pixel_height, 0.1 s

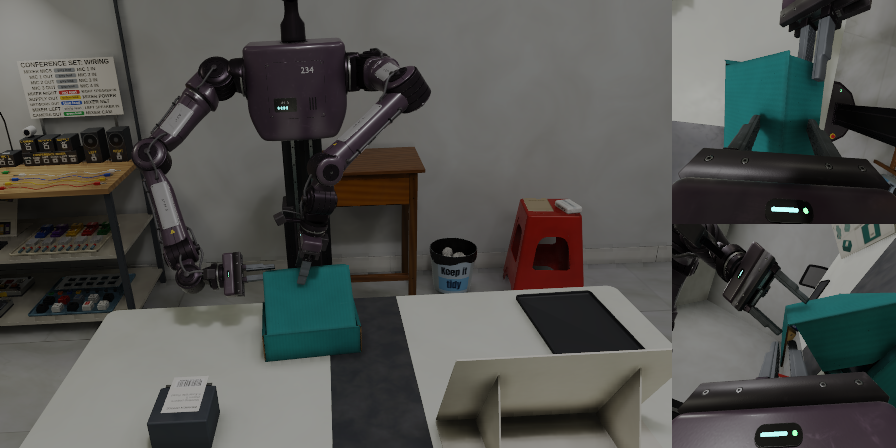R -200 671 1318, 100 -2 8, 6 80 -60, 13. L -118 659 1291, -29 95 9, -10 -13 99, 67. Base. Camera 846, -2 38 92, 100 4 0

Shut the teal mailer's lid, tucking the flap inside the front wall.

R265271175 L300271185499500500499 B500500500
